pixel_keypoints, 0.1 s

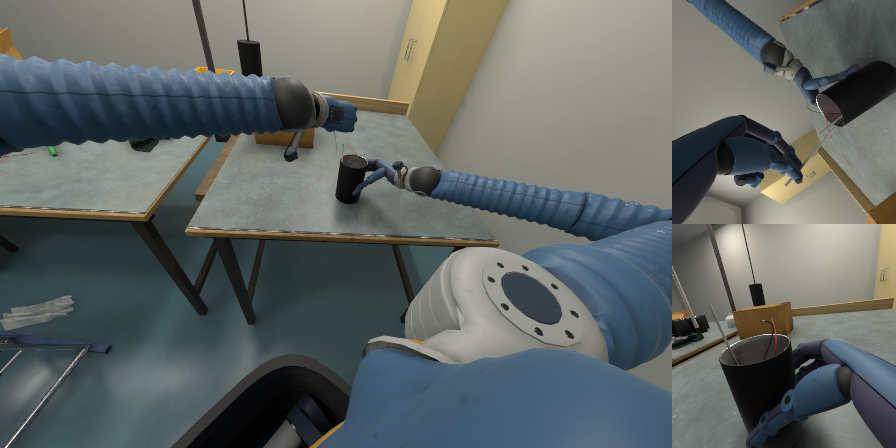R 65 -149 778, -88 30 36, -3 -81 59, 92, tips 15 -15 141, 23 94 142, 6 90 142, -11 85 137. L -5 -280 604, -8 -44 89, -99 -9 -14, 0, tips 15 -33 144, 24 -45 142, 7 -44 142, -9 -33 66. Camera 504, 12 -70 -70

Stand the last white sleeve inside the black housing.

R551415500519450506516420495t500504501i500496500m500499500r500500500 L505362504500349496508352496t501498500i500500500m500502499
